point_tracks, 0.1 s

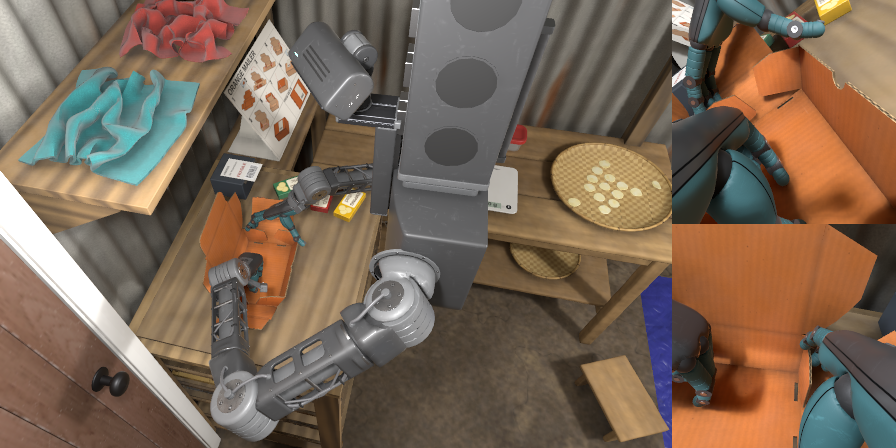R -171 46 1403, -6 87 49, -92 -23 31, 96, tips 15 -36 107, 23 137 102, 3 130 109, -12 130 105. L -221 159 1372, 1 59 80, -16 79 -59, 21, tips 15 -20 124, 16 -69 125, 7 -44 74, -10 -40 66. Base. Camera 1216, -2 -60 -80
0: (275.4, 201.9, 1.345)
1: (293.7, 244.2, 1.385)
2: (257.8, 234.3, 1.421)
3: (0.015, -0.036, 0.107)
4: (0.023, 0.137, 0.102)
5: (0.003, 0.130, 0.109)
6: (-0.012, 0.130, 0.105)
10: (249.8, 256.6, 1.276)
11: (254.4, 286.1, 1.360)
12: (258.1, 273.3, 1.384)
13: (0.015, -0.020, 0.124)
14: (0.016, -0.069, 0.125)
15: (0.007, -0.044, 0.074)
16: (-0.010, -0.040, 0.066)
base: (0.000, 0.000, 0.000)

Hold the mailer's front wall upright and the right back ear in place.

0: (280.6, 204.9, 1.357)
1: (299.0, 245.9, 1.403)
2: (262.0, 237.3, 1.430)
4: (0.017, 0.122, 0.112)
5: (0.004, 0.130, 0.109)
10: (251.7, 260.2, 1.285)
11: (256.2, 289.5, 1.369)
12: (260.0, 276.6, 1.393)
13: (0.013, -0.022, 0.124)
14: (0.015, -0.075, 0.125)
16: (-0.010, -0.041, 0.067)
